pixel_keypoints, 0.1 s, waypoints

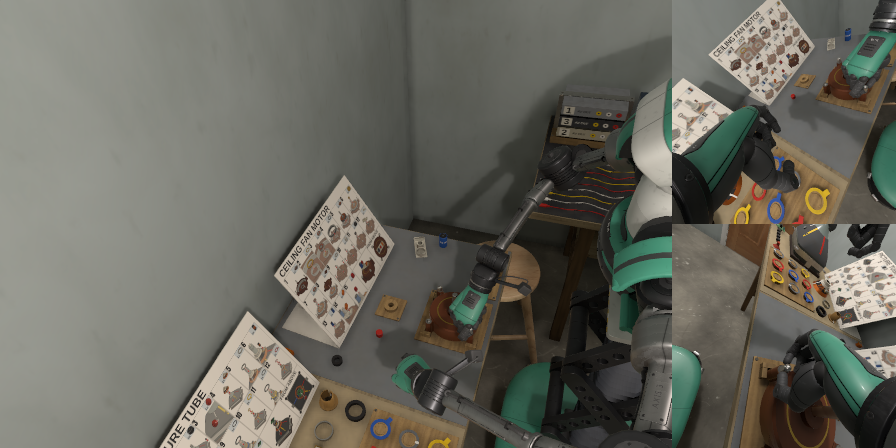R 357 288 1331, 14 70 70, -69 58 -44, 5, tips 18 33 107, 18 62 108, 6 44 66, -9 40 59, -22 40 54. L 195 355 1108, 29 62 73, 52 54 -66, 31, tips 16 -15 107, 16 -78 108, 6 -44 75, -10 -40 66, -22 -39 59. Base. Camera 1235, -13 -71 -70

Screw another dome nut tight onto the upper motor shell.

R634620501633652504631667497t500502499i500499501m500500506r499500504l501500505 L577704500595753498579723502t500500501i500500501m499500500r500499500l501500500 B500500499
